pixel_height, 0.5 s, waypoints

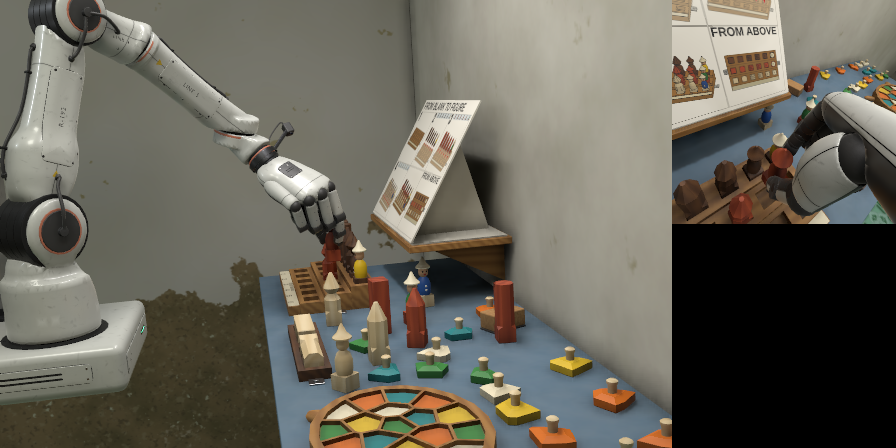R -35 293 1581, 27 93 24, 67 -1 -74, 10, tips 22 45 176, 22 88 178, 10 64 89, -15 61 79, -31 60 72. Base. Camera 433, -1 17 99, 100 8 0

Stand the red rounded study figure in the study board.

R328254099502499499490t502512497i501489497m500500500r500500500l501500500 B500500500
